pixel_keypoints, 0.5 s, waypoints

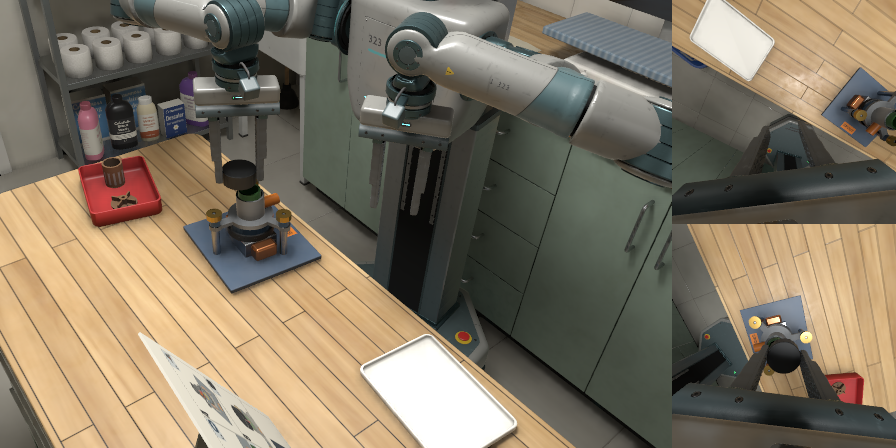R -162 -86 1095, -6 79 61, -98 8 -20, 56. L 93 -36 1025, -6 78 62, -97 -18 13, 52. Camera 777, 5 -79 -62

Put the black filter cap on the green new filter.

R411338509433427511394435507 L567367500535459500580471500
